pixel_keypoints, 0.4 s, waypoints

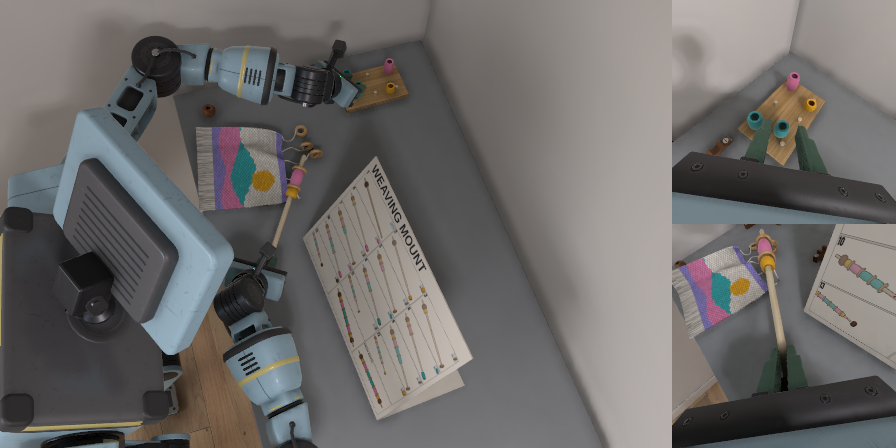R -141 79 1502, 17 -30 94, 96 26 -9, 10. L 43 -328 1675, 47 -18 86, 72 64 -26, 33. Base. Camera 1440, 3 -43 -90

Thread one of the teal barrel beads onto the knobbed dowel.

R416587500428553500437557500 L494291502 B500500500
